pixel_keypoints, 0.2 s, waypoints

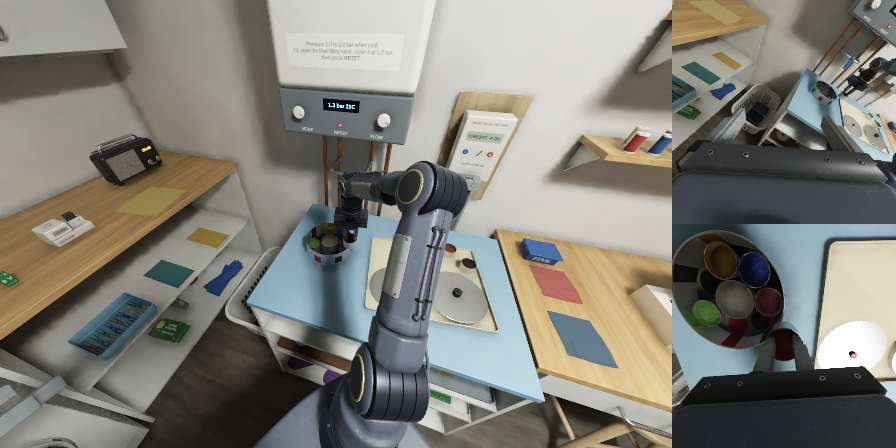R 52 50 821, 1 75 66, 99 8 -10, 24. L -454 246 326, 14 -28 95, 94 -28 -22, 110. Base. Head -41 41. Camera 1487, 0 -75 -66

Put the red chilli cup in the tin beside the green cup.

R499480507492517507507520506 L085898501218742500163757500 B500500500 E501500
